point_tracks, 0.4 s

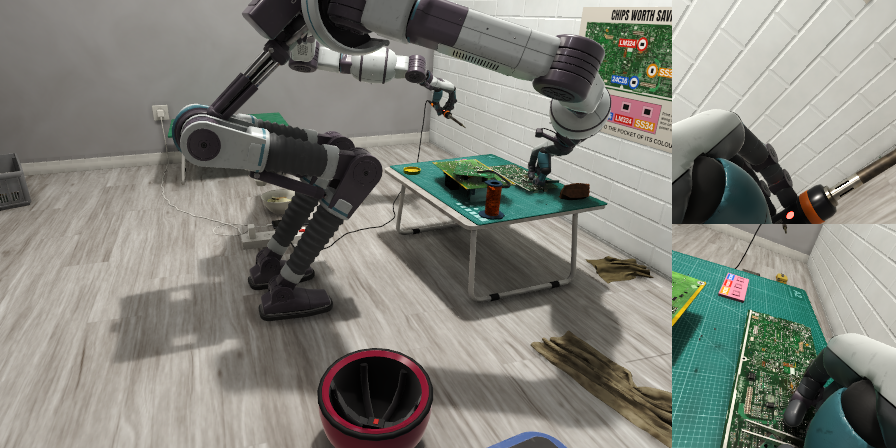R 648 -135 1666, -15 90 42, 7 -41 91, 8, tips 24 38 133, 26 79 135, 9 54 92. L 460 -489 2175, 15 71 69, -90 39 -21, 17, tips 22 -38 154, 32 -76 153, 5 -76 152. Base. Camera 843, -2 -92 -39
0: (544.8, 146.5, 1.616)
1: (534.1, 183.1, 1.653)
2: (531.7, 180.2, 1.679)
3: (0.024, 0.038, 0.133)
4: (0.026, 0.079, 0.135)
5: (0.009, 0.054, 0.092)
10: (442.6, 83.4, 2.092)
11: (439.0, 110.2, 2.171)
12: (446.4, 107.2, 2.179)
13: (0.022, -0.038, 0.154)
14: (0.032, -0.076, 0.153)
15: (0.005, -0.076, 0.152)
base: (0.000, 0.000, 0.000)

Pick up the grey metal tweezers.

0: (548.3, 146.5, 1.616)
1: (536.8, 183.0, 1.653)
2: (534.3, 180.1, 1.679)
4: (0.026, 0.078, 0.135)
5: (0.009, 0.054, 0.093)
10: (442.6, 83.3, 2.092)
11: (440.5, 109.4, 2.172)
12: (444.9, 107.6, 2.177)
13: (0.023, -0.056, 0.149)
14: (0.031, -0.068, 0.150)
15: (0.006, -0.070, 0.149)
